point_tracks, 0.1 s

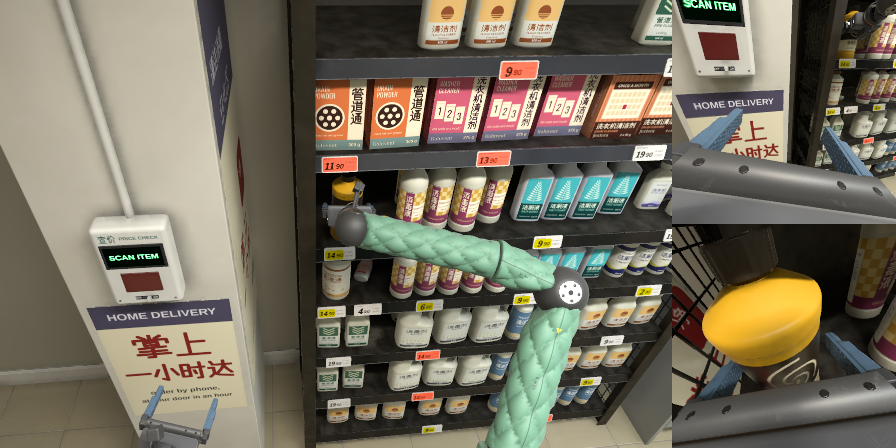R 31 -47 1337, -4 -27 96, 100 1 5, 110. L -327 383 1049, 9 -57 82, 96 25 7, 110. Camera 1141, 3 -77 -63
0: (349.0, 217.2, 1.222)
1: (322.7, 206.1, 1.334)
2: (369.1, 206.5, 1.340)
10: (164.9, 450.5, 0.951)
11: (215.0, 404.8, 1.053)
12: (156.5, 391.2, 1.044)

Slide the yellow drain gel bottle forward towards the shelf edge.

0: (348.8, 218.9, 1.217)
1: (322.4, 207.7, 1.329)
2: (369.0, 208.0, 1.335)
10: (164.8, 450.4, 0.951)
11: (215.0, 404.7, 1.053)
12: (156.5, 391.1, 1.045)
